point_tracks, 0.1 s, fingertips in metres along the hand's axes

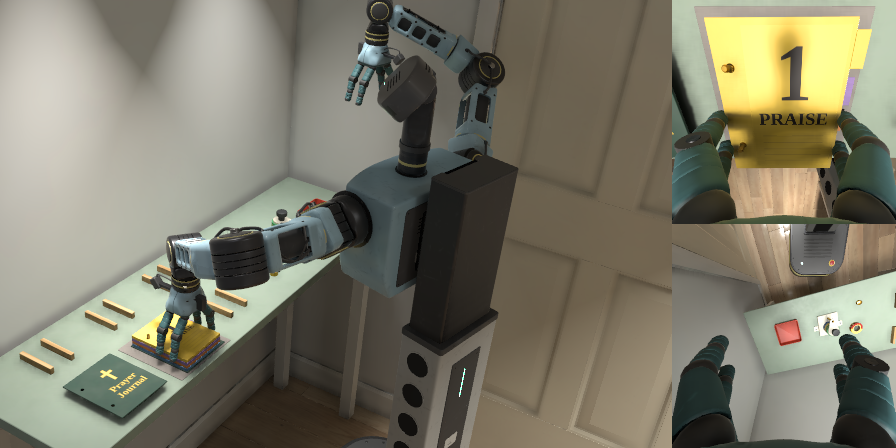R 90 -338 2073, -8 87 48, -69 30 -66, 112, tips 19 -66 131, 19 66 131, -19 66 131, -19 -66 131. L -323 245 1729, -8 87 48, 50 -38 78, 111, tips 19 62 131, 19 -65 131, -19 -65 131, -19 63 131. Base. Camera 1104, 8 -87 -48
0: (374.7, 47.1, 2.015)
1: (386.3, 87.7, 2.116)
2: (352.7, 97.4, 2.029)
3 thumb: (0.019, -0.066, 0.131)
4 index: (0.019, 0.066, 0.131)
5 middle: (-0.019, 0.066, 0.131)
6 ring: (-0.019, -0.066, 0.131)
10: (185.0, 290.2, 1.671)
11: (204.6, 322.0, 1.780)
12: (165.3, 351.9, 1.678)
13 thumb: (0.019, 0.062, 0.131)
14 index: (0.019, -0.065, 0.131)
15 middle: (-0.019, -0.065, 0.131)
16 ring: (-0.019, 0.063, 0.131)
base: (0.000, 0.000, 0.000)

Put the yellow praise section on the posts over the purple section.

0: (374.6, 47.1, 2.015)
1: (386.3, 87.7, 2.116)
2: (352.7, 97.4, 2.029)
10: (184.9, 290.7, 1.672)
11: (203.9, 322.7, 1.780)
12: (165.6, 351.9, 1.680)
13 thumb: (0.019, 0.062, 0.132)
14 index: (0.019, -0.066, 0.131)
15 middle: (-0.019, -0.066, 0.131)
16 ring: (-0.019, 0.062, 0.131)
